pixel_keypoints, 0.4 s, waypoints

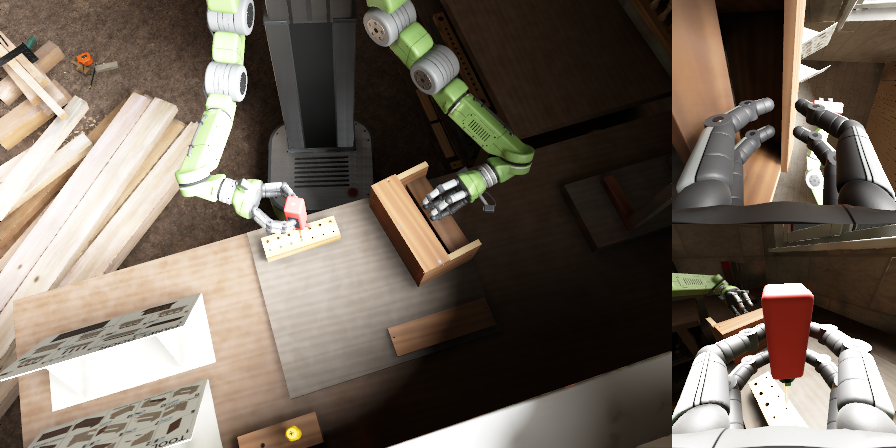R -102 -26 1264, 95 32 2, -29 88 -37, 35, tips 18 -23 145, 18 28 147, -18 28 147, -18 -22 144. L 247 -39 1359, -85 52 6, -23 -26 -94, 23, tips 18 19 147, 18 -19 146, -18 -19 147, -18 19 146. Base. Camera 2208, -2 -38 -92

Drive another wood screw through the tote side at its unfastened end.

R411462512460475510454496514t501537479i500445465m500445466r500548468 L633440500593472497594480503t500500500i500499500m500499500r500500500 B500500500
